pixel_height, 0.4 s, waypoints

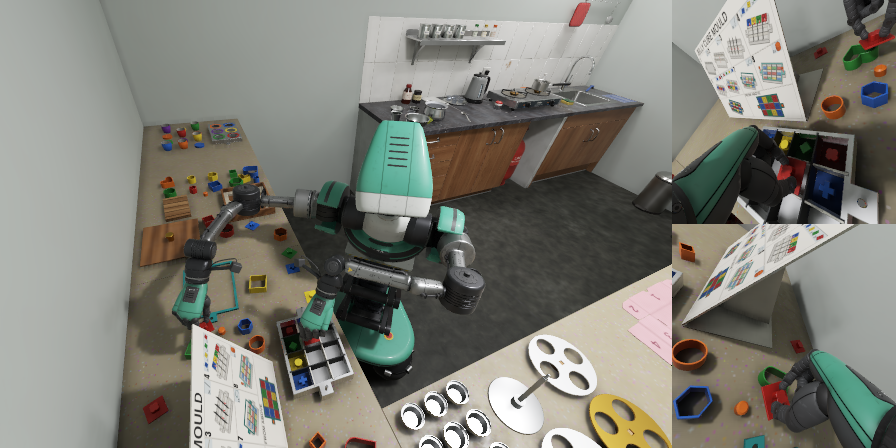R -319 780 467, 0 100 2, -15 2 -99, 9, tips 15 30 124, 15 62 126, 7 44 66, -10 42 59, -21 40 54. L -19 794 464, -1 100 1, 43 0 91, 8, tips 15 -31 124, 15 -63 125, 6 -45 63, -10 -42 56, -22 -41 51. Base. Camera 854, 4 64 77, 100 -7 0

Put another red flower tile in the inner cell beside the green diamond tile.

R202324074500500500491t500505499i501495499m500500499r500500499l500500500 L309332058500500500492t501487496i502511497m500501501r500500500l501500500 B500500500
